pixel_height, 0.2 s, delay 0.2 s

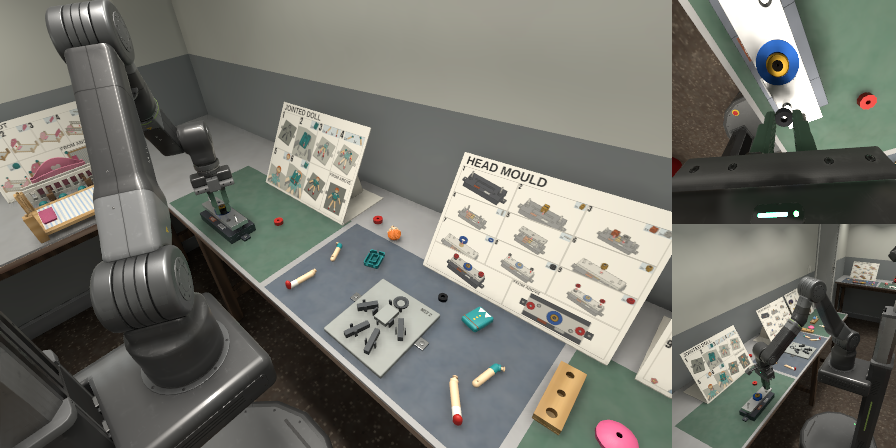R -405 587 896, 4 100 -8, 92 0 39, 20. Base. Camera 687, -7 60 79, 99 11 0

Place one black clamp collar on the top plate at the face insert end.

R208192106500492500480
